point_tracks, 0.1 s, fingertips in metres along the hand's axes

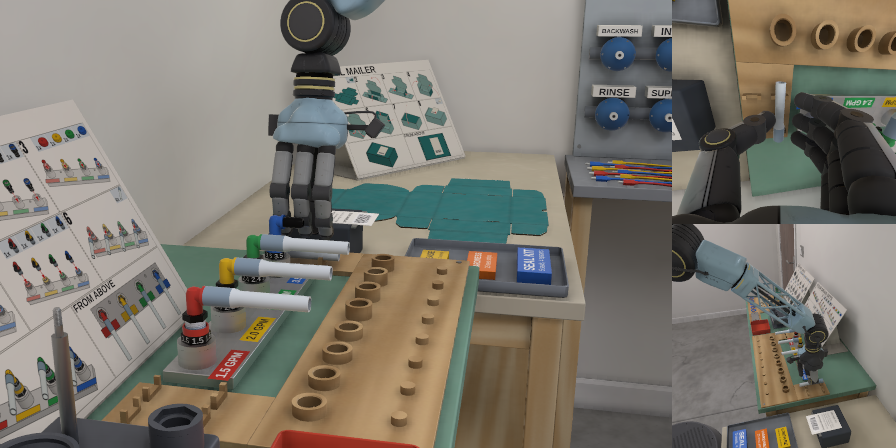R -38 -5 1141, -4 99 11, -21 10 -97, 22, tips 0 -24 176, 30 22 178, 0 21 178, -30 22 178. Camera 375, 0 -96 -28
0: (311.5, 136.6, 1.128)
1: (312.3, 218.3, 1.162)
2: (305.2, 221.0, 1.121)
3 thumb: (0.000, -0.024, 0.176)
4 index: (0.030, 0.022, 0.178)
5 middle: (0.000, 0.021, 0.178)
6 ring: (-0.030, 0.022, 0.178)

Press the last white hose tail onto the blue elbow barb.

0: (312.1, 139.6, 1.130)
1: (312.4, 221.1, 1.163)
2: (305.5, 224.0, 1.123)
5 middle: (0.000, 0.022, 0.178)
